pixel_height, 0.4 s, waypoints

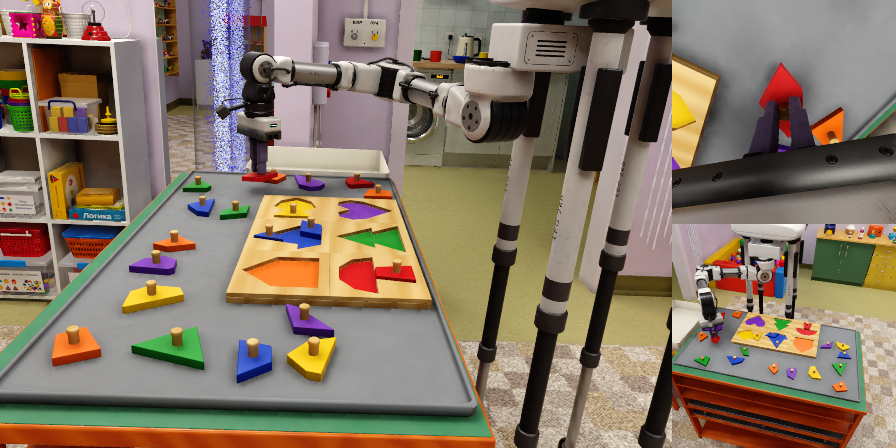R -166 322 1258, 0 100 0, -67 0 74, 13. Base. Camera 388, 1 34 94, 100 -4 0

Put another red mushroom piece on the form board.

R278174087500453500487
